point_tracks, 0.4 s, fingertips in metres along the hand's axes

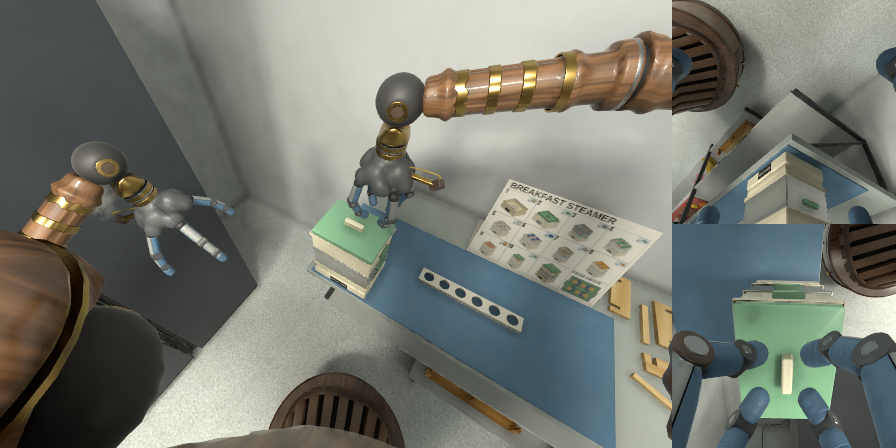R 106 -35 652, -1 60 80, -97 18 -14, 46, tips 0 -33 179, 32 1 178, 0 33 179, -32 0 179. L -378 42 718, 27 56 78, -76 -37 53, 195, tips 0 110 179, 110 0 179, 0 -110 179, -110 0 179. Base. Camera 1691, 0 -61 -79
0: (384.1, 173.5, 0.556)
1: (388.8, 207.0, 0.657)
2: (364.3, 211.5, 0.647)
3 thumb: (0.000, -0.033, 0.179)
4 index: (0.032, 0.001, 0.178)
5 middle: (0.000, 0.033, 0.179)
6 ring: (-0.032, 0.000, 0.179)
10: (166.0, 212.4, 0.624)
11: (182.7, 223.5, 0.775)
12: (219.7, 255.0, 0.660)
13 thumb: (0.000, 0.110, 0.179)
14 index: (0.110, 0.000, 0.179)
15 middle: (0.000, -0.110, 0.179)
16 ring: (-0.110, 0.000, 0.179)
base: (0.000, 0.000, 0.000)

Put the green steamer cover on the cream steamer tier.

0: (409.2, 179.4, 0.537)
1: (410.3, 213.2, 0.637)
2: (385.3, 218.0, 0.628)
3 thumb: (0.000, -0.033, 0.178)
5 middle: (0.000, 0.033, 0.178)
6 ring: (-0.033, 0.000, 0.178)
10: (166.4, 212.3, 0.625)
11: (183.0, 223.5, 0.776)
12: (220.0, 254.9, 0.661)
